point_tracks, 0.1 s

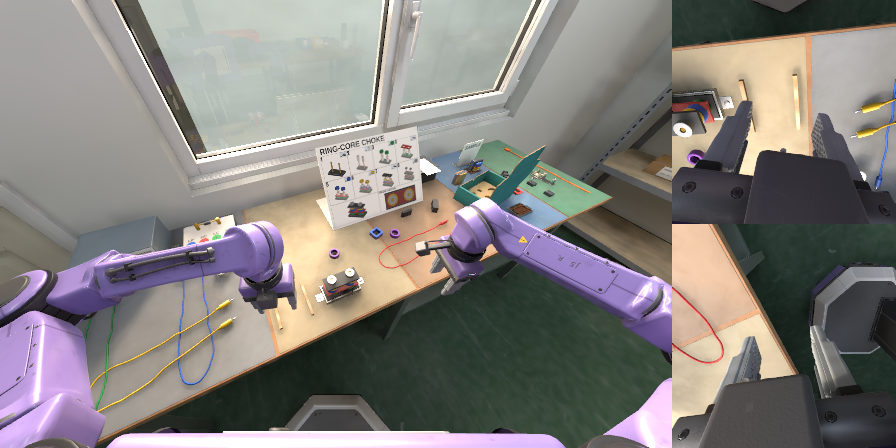R 268 140 566, 0 68 73, 18 72 -67, 51. L -132 180 507, 0 68 73, -99 10 -10, 60. Base. Head 0 47. Camera 1394, 0 -68 -73
0: (460.5, 250.5, 0.478)
1: (434.5, 266.6, 0.590)
2: (448.5, 291.4, 0.543)
10: (264.9, 275.4, 0.420)
11: (258.6, 305.0, 0.503)
12: (294.7, 300.4, 0.511)
base: (0.000, 0.000, 0.000)
head: (0.001, 0.821)

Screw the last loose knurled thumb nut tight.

done
